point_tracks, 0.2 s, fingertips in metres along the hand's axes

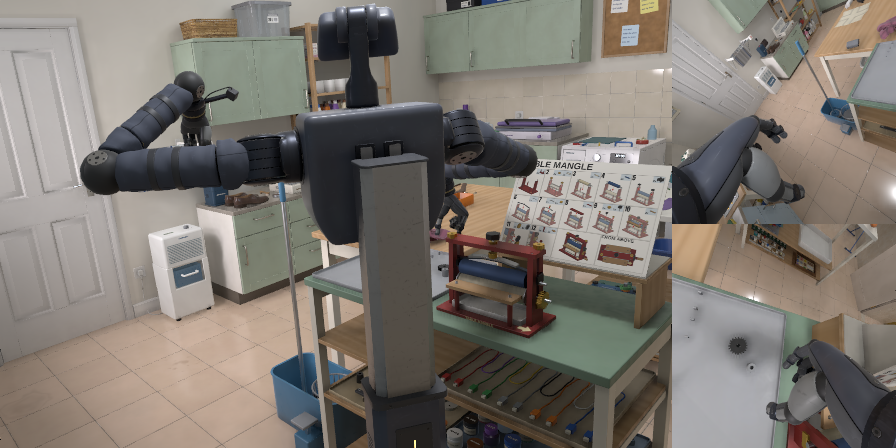R 373 33 1815, -27 96 9, 92 23 31, 38, tips 15 11 125, 15 83 126, 7 44 74, -10 40 66, -21 39 60. L -349 -172 1468, 8 96 26, 22 24 -95, 75, tips 15 -2 125, 24 -92 125, 6 -92 126, -10 -40 66, -21 -40 59. Base. Camera 701, -8 -96 -26
0: (456.9, 198.1, 1.805)
1: (439.2, 230.9, 1.806)
2: (454.0, 234.7, 1.824)
3 thumb: (0.015, 0.011, 0.125)
4 index: (0.015, 0.083, 0.126)
5 middle: (0.007, 0.044, 0.074)
6 ring: (-0.010, 0.040, 0.066)
7 little: (-0.021, 0.039, 0.060)
10: (199.5, 114.2, 1.437)
11: (205.8, 161.6, 1.423)
12: (205.8, 157.2, 1.513)
13 thumb: (0.015, -0.002, 0.125)
14 index: (0.024, -0.092, 0.125)
15 middle: (0.006, -0.092, 0.126)
16 ring: (-0.010, -0.040, 0.066)
17 little: (-0.021, -0.040, 0.059)
base: (0.000, 0.000, 0.000)

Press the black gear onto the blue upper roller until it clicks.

0: (451.2, 205.2, 1.841)
1: (437.9, 239.2, 1.848)
2: (452.4, 240.3, 1.869)
3 thumb: (0.015, 0.010, 0.125)
10: (199.5, 114.3, 1.437)
11: (205.8, 161.7, 1.423)
12: (205.9, 157.2, 1.513)
